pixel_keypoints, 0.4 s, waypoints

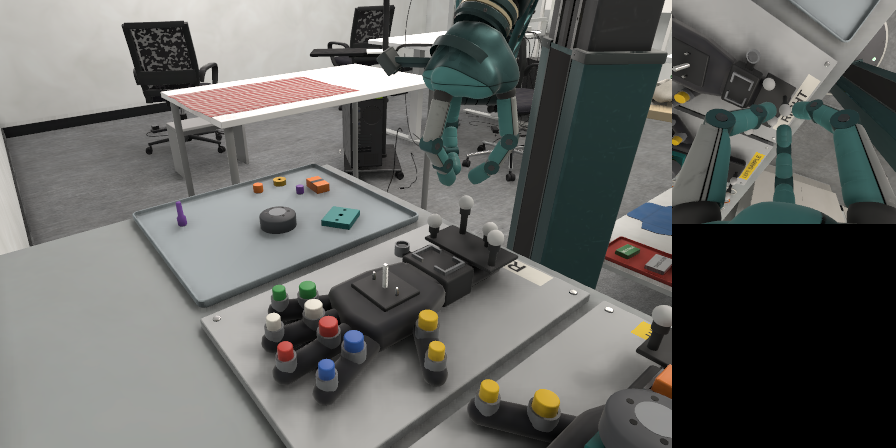R 147 -65 537, 3 88 47, 81 -29 51, 21, tips 0 -19 152, 17 10 152, -16 9 152. Base. Camera 332, -3 -88 -47

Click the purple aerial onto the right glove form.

R549245541531403540562393535t500499500i500500500m500500500 B500500500
